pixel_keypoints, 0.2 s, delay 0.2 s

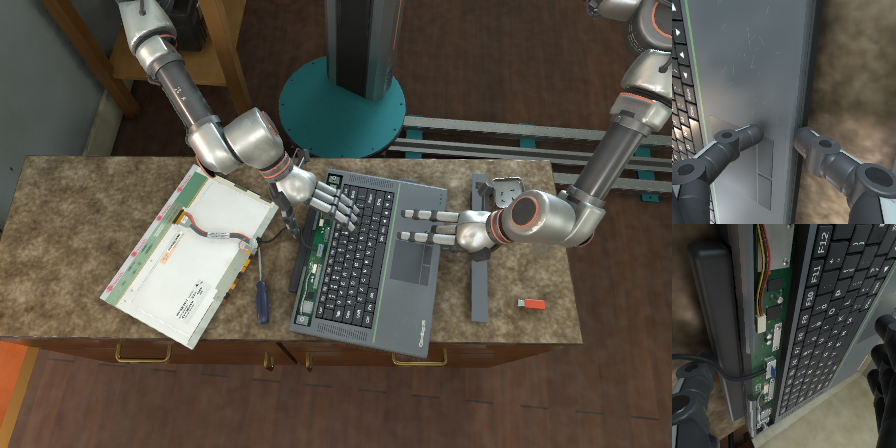R -32 4 931, 48 67 57, 85 -20 -48, 118, tips 0 -62 150, 23 74 147, 0 74 146, -23 74 146. L 210 40 934, -49 22 85, 84 36 40, 21, tips 0 16 144, 23 -102 130, 0 -23 147, -23 -102 130. Base. Camera 1568, -1 -37 -93

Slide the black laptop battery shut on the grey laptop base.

R441444504451524489503497495t500507502i500500500m500500500r500500500 L650510498610531495599524499t500491495i500499500m500500500r500499499 B500500500
